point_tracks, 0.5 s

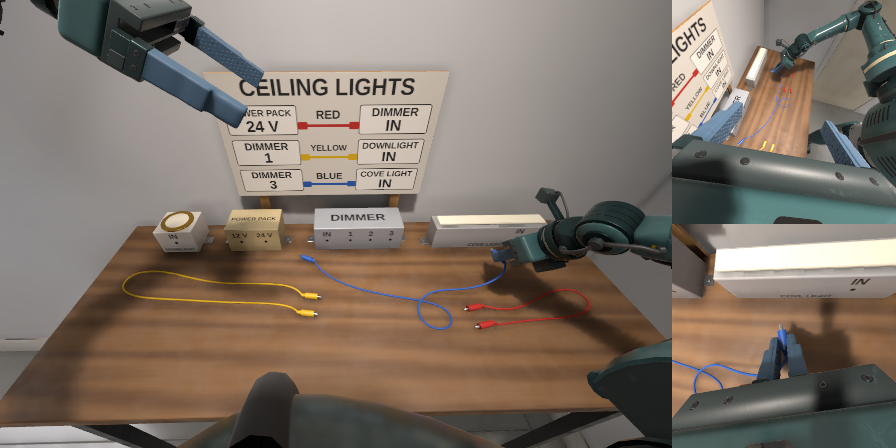R 360 69 579, -15 30 94, 96 -17 21, 11. L -96 -138 274, 80 40 45, 8 68 -73, 110. Base. Head -12 42. Camera 511, 0 -74 -67
0: (551.7, 241.6, 0.466)
1: (495.4, 256.2, 0.576)
2: (507.2, 253.4, 0.582)
10: (101.9, -3.6, 0.220)
11: (227.4, 111.7, 0.226)
12: (251.1, 71.8, 0.322)
base: (0.000, 0.000, 0.000)
head: (-0.204, 0.732)

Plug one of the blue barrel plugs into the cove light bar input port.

0: (579.9, 245.0, 0.494)
1: (527.5, 256.5, 0.608)
2: (535.9, 256.0, 0.609)
10: (101.8, -3.7, 0.220)
11: (227.2, 111.7, 0.226)
12: (251.0, 71.8, 0.322)
